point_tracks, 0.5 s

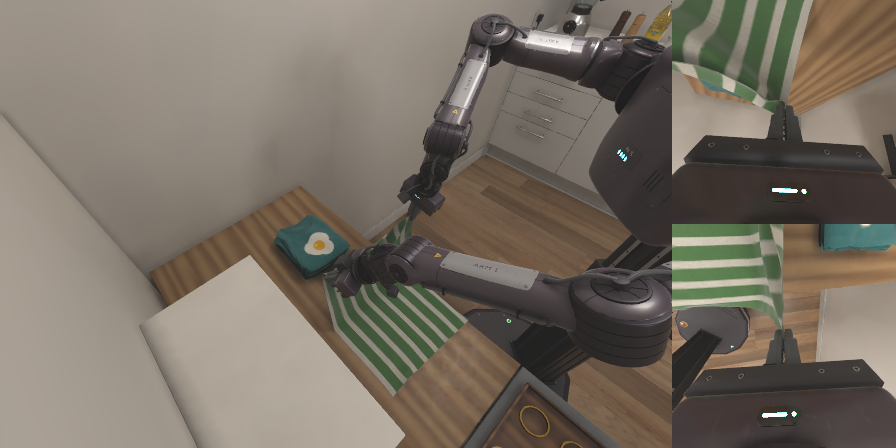R 225 -26 946, -9 56 83, -66 -65 37, 2. L -13 137 815, -57 27 78, -48 67 -57, 2. Base. Camera 1725, -3 -66 -75
0: (423.9, 188.1, 0.846)
1: (413.8, 216.7, 0.942)
2: (408.3, 211.9, 0.950)
10: (359.3, 269.4, 0.722)
11: (327.8, 280.0, 0.809)
12: (331.9, 273.4, 0.822)
base: (0.000, 0.000, 0.000)

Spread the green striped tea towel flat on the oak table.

0: (431.9, 196.7, 0.837)
1: (420.1, 224.2, 0.934)
2: (415.0, 219.6, 0.941)
10: (366.5, 279.6, 0.713)
11: (334.7, 288.9, 0.802)
12: (338.5, 282.7, 0.814)
